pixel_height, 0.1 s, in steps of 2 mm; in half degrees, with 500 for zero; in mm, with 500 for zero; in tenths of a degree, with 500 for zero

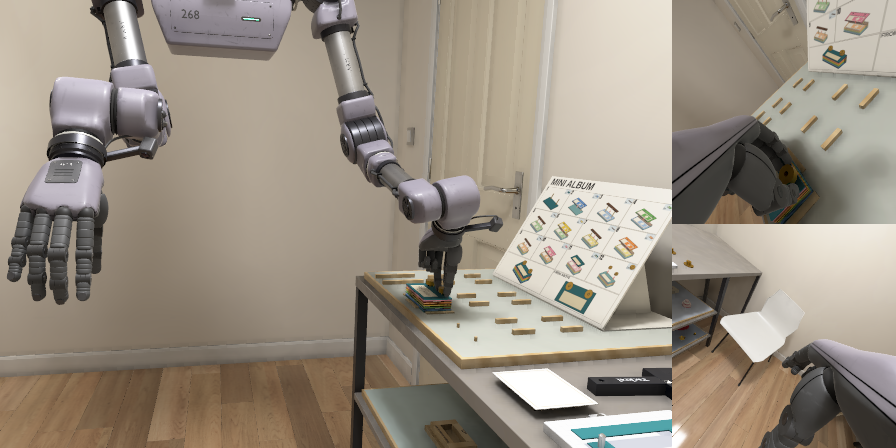R -287 162 602, 0 100 0, 23 0 -97, 96, tips 15 -12 123, 26 105 124, 5 106 125, -16 106 122, -40 102 103. L 235 288 1069, 0 100 1, 0 1 -100, 25, tips 15 -27 124, 22 -67 125, 5 -66 125, -11 -40 66, -27 -37 60. Base. Camera 1154, 0 15 99, 100 -3 0

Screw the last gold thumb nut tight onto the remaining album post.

R083275496 L444286433500500500479t500493500i499507500m500504500r500500500l500500500 B500500500
